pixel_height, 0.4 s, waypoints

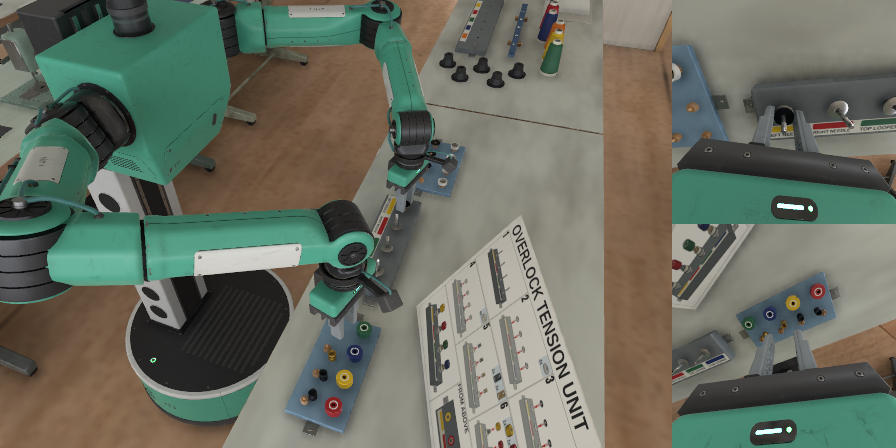R 0 687 467, 0 100 -1, -58 -1 -81, 27. L 149 795 880, -1 100 0, -59 -1 -81, 26. Base. Camera 848, -1 70 71, 100 2 0

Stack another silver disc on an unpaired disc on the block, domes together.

R343322160 L404201053500500500511
